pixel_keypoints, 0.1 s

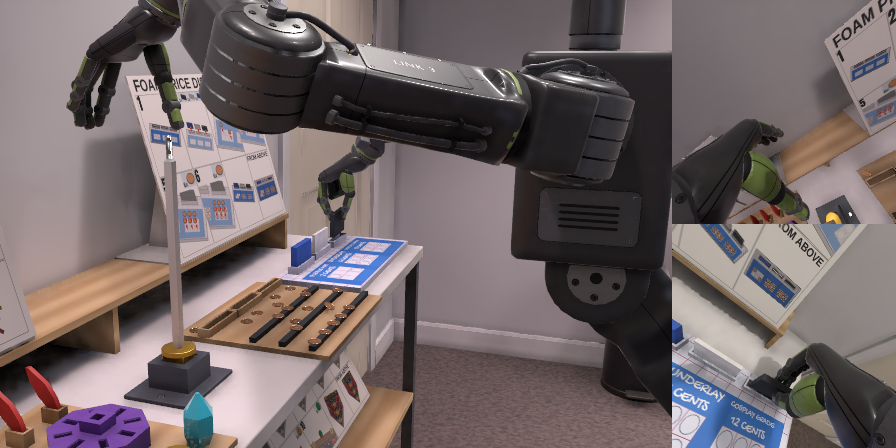R 0 -22 1520, 0 98 22, -94 -7 33, 6, tips 15 34 125, 24 54 126, 6 56 126, -10 42 57, -22 41 52. L -252 -132 884, 0 98 22, 95 7 -30, 96, tips 15 12 123, 21 -106 124, 4 -106 125, -13 -107 122, -28 -104 102. Base. Camera 395, 1 -97 -22

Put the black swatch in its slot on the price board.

R499401499503484500495483498t501508498i499495498m500497499r500499501l501499501 L293194500 B500500500
